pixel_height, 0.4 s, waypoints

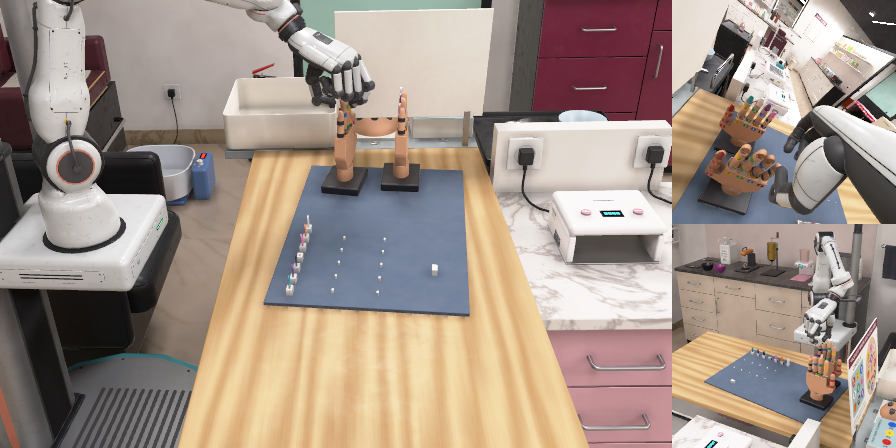R 0 607 1559, 11 99 -4, 93 -12 -36, 15, tips 24 41 155, 24 93 157, 9 62 105, -14 57 93, -30 55 84. Base. Camera 823, -1 50 87, 100 2 0

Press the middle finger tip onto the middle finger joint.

R345085254500500500500t500499500i500500499m500501500r500500500l500500500 B500500500
